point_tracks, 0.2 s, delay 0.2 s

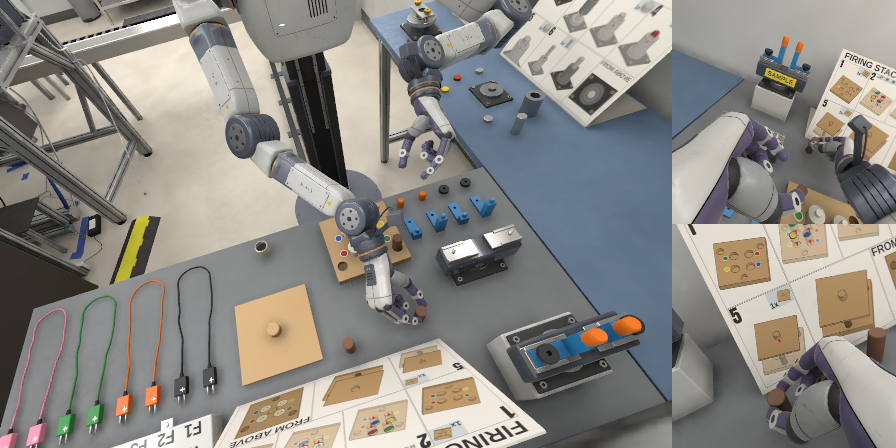R 161 172 598, 79 55 26, -41 80 -44, 9, tips 15 28 124, 15 61 126, 7 43 73, -10 41 66, -21 39 59. L 158 -113 609, -45 87 23, -75 -50 44, 21, tips 15 -22 124, 15 -72 126, 6 -43 74, -10 -40 66, -22 -39 59. Base. Camera 665, -13 -53 -84
0: (370.7, 279.7, 0.566)
1: (419.2, 303.7, 0.604)
2: (414.9, 317.4, 0.591)
3: (0.015, 0.028, 0.124)
4: (0.015, 0.061, 0.126)
5: (0.007, 0.043, 0.073)
6: (-0.010, 0.041, 0.066)
7: (-0.021, 0.039, 0.059)
10: (445.6, 109.5, 0.582)
11: (405.3, 162.2, 0.618)
12: (422.9, 170.7, 0.600)
13: (0.015, -0.022, 0.124)
14: (0.015, -0.072, 0.126)
15: (0.006, -0.043, 0.074)
16: (-0.010, -0.040, 0.066)
17: (-0.022, -0.039, 0.059)
base: (0.000, 0.000, 0.000)

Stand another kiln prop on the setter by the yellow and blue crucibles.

0: (362.0, 258.7, 0.557)
1: (411.0, 287.0, 0.592)
2: (407.7, 296.2, 0.584)
3: (0.015, 0.035, 0.123)
4: (0.016, 0.054, 0.124)
5: (0.007, 0.043, 0.068)
6: (-0.010, 0.041, 0.062)
7: (-0.021, 0.039, 0.056)
10: (445.6, 109.4, 0.582)
11: (405.2, 162.1, 0.618)
12: (422.9, 170.7, 0.600)
13: (0.015, -0.021, 0.124)
16: (-0.010, -0.040, 0.065)
17: (-0.022, -0.040, 0.059)
